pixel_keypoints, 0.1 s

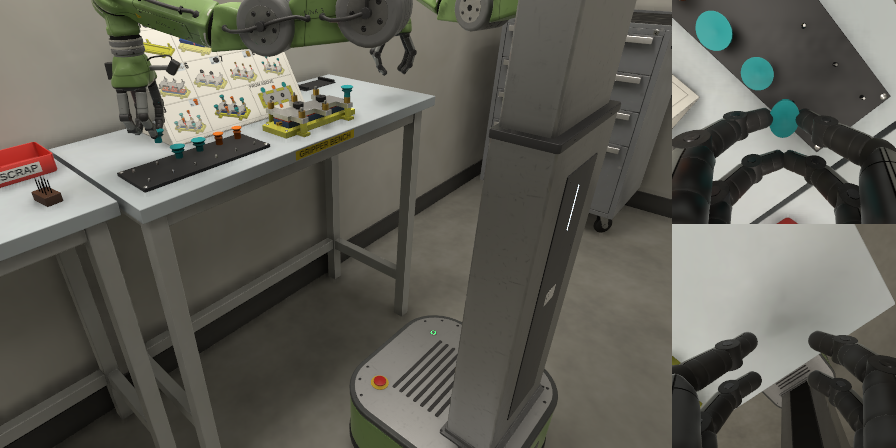R 160 -441 1332, 3 86 51, 98 -11 14, 40, tips 19 -28 147, 18 28 147, -18 28 146, -18 -28 147. L -388 -193 966, 2 86 51, 2 51 -86, 17, tips 19 16 145, 18 -17 145, -18 -5 141, -18 6 141. Base. Camera 1258, -2 -86 -51

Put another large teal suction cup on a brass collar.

R557199500544268500566266501t500499500i500501500m500500500r500500500 L311246513322338519326333505t500484494i500523491m500512494r500488494 B500500500
